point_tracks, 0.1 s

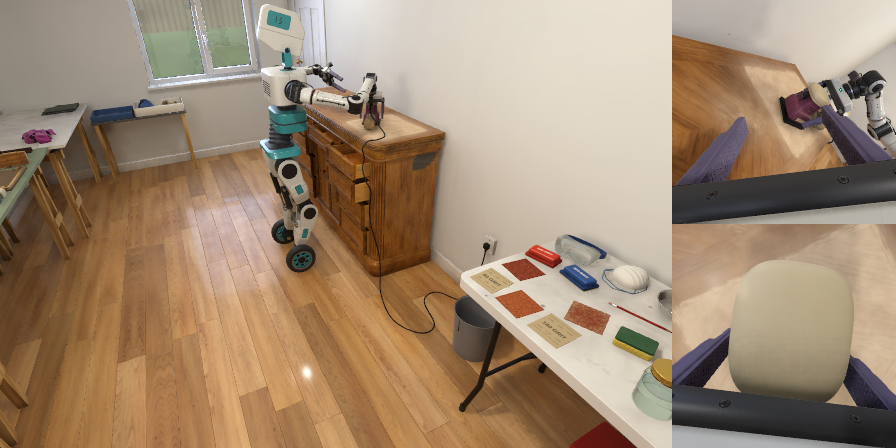R 225 -684 2437, 8 63 77, 98 7 -17, 126. L 45 -960 2653, 71 58 -41, -20 -39 -90, 100. Base. Camera 1669, -4 -86 -52
0: (370.2, 98.5, 2.345)
1: (359.1, 114.9, 2.449)
2: (382.0, 115.5, 2.425)
10: (329.3, 76.7, 2.702)
11: (339.9, 77.7, 2.599)
12: (343.1, 90.1, 2.707)
base: (0.000, 0.000, 0.000)

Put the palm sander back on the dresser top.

0: (370.1, 94.0, 2.322)
1: (358.9, 110.8, 2.426)
2: (382.0, 111.3, 2.402)
10: (329.3, 76.7, 2.702)
11: (339.9, 77.6, 2.599)
12: (343.1, 90.1, 2.707)
